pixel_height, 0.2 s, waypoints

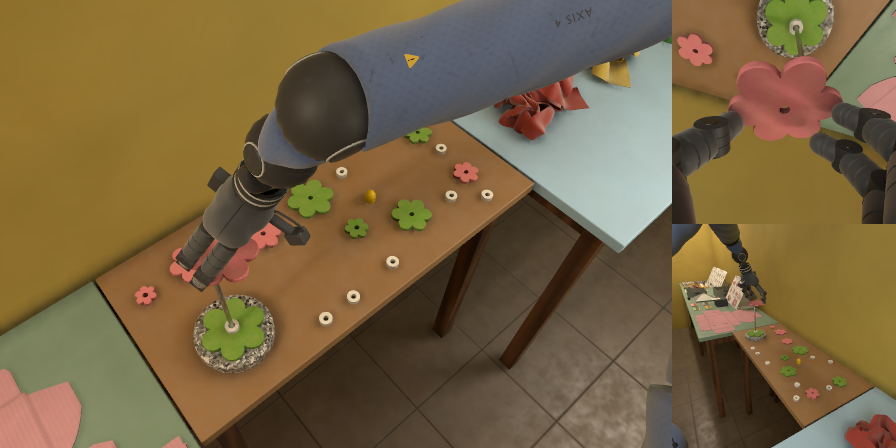R -166 630 416, -43 89 17, -46 -6 -88, 68, tips 0 -48 177, 15 52 178, -15 35 177. Base. Camera 893, 0 82 58, 100 0 0

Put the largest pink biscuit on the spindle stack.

R206258253500500501485t500509499i500488499m500500500 B500500500
